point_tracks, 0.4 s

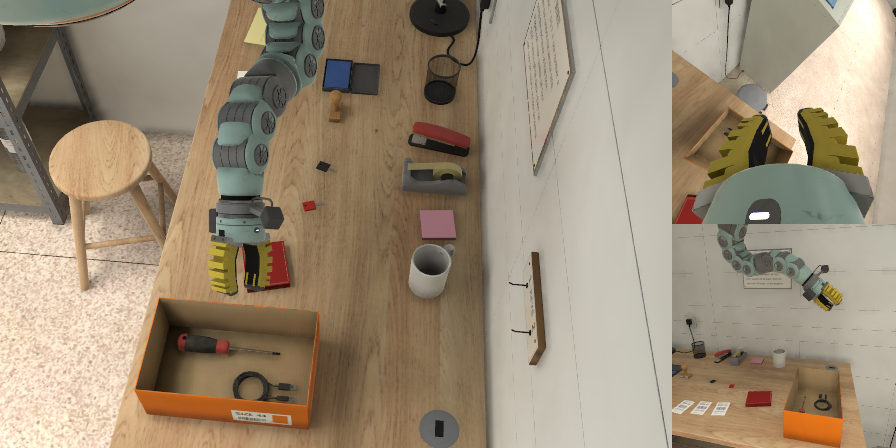R -137 86 1069, -1 99 11, -69 7 -72, 32. Camera 1363, 1 -58 -82
0: (239.8, 199.5, 1.056)
1: (253.9, 280.0, 1.088)
2: (225.7, 284.7, 1.050)

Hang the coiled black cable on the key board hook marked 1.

0: (241.9, 214.5, 1.086)
1: (255.2, 292.5, 1.117)
2: (228.7, 297.3, 1.081)
